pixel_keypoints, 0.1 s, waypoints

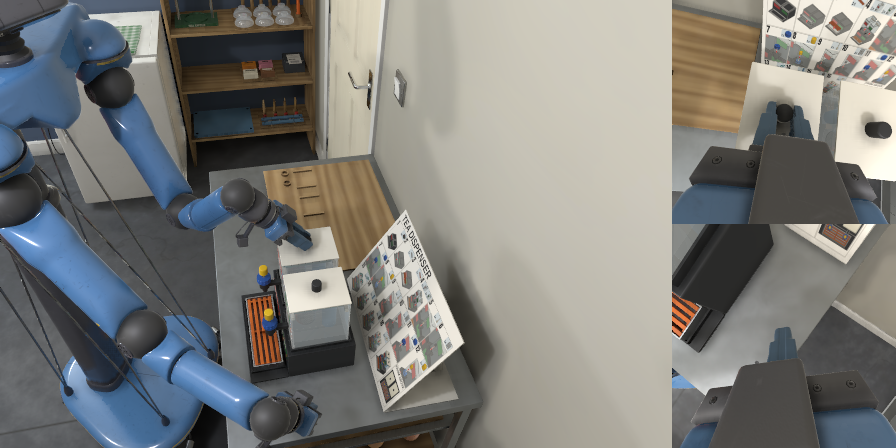R -58 420 1161, 29 26 92, 84 40 -37, 0. L -78 41 1274, 62 46 63, 21 68 -70, 22. Base. Camera 1194, 3 -72 -70

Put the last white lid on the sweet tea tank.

R454782500462765507485787493 L434489500470536496467511505 B500501500
